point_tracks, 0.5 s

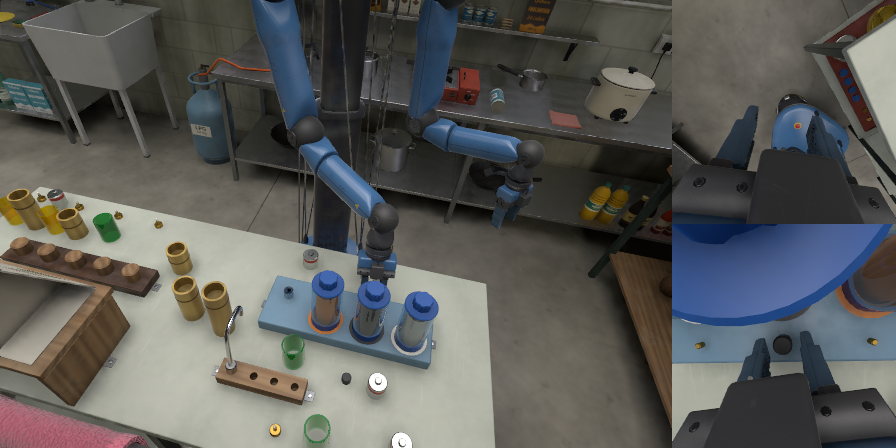R 96 189 1015, -8 91 41, -99 -10 3, 36. L 506 -14 1155, -1 76 65, -85 34 -41, 56. Base. Camera 925, 6 -71 -70
0: (376.8, 254.9, 0.965)
1: (381.5, 295.5, 1.014)
2: (360.5, 293.2, 1.015)
10: (515.1, 185.7, 1.076)
11: (494.0, 222.6, 1.139)
12: (510.6, 214.3, 1.170)
base: (0.000, 0.000, 0.000)

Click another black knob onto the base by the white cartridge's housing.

0: (338.5, 235.8, 0.970)
1: (349.0, 274.5, 1.026)
2: (328.6, 277.1, 1.016)
10: (515.0, 185.5, 1.076)
11: (493.8, 222.5, 1.139)
12: (510.5, 214.1, 1.170)
